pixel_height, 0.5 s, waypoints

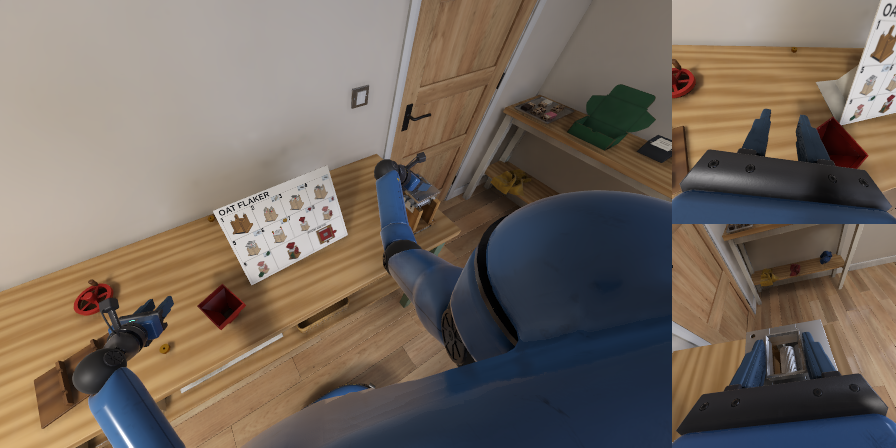R 317 651 727, 71 57 41, 50 0 -87, 51. L -479 678 269, -16 58 80, 98 0 20, 37. Base. Camera 864, 0 78 63, 100 0 0

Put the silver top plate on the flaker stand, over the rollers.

R423186194500500501491 L158303185 B500501500
